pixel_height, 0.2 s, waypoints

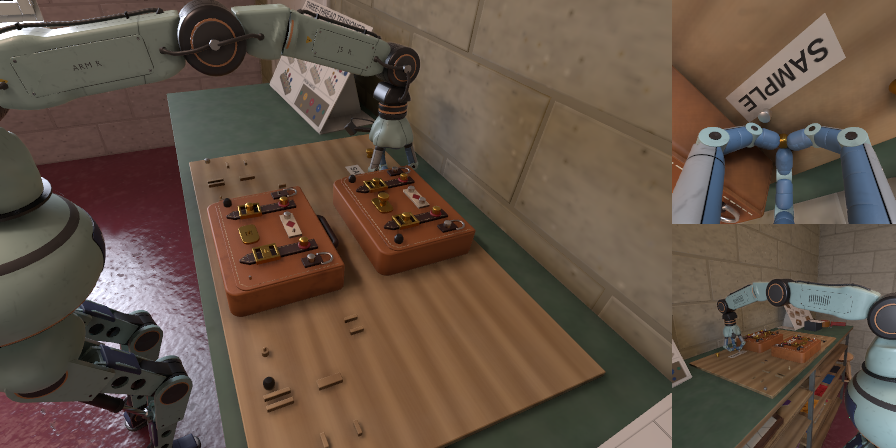R 135 489 774, 4 99 -10, 70 4 71, 10, tips 0 -14 130, 11 6 129, -10 6 129. Base. Camera 503, 2 63 78, 100 -3 0

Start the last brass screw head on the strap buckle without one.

R388178012509502503510t500497503i504503504m495503504 B500500500
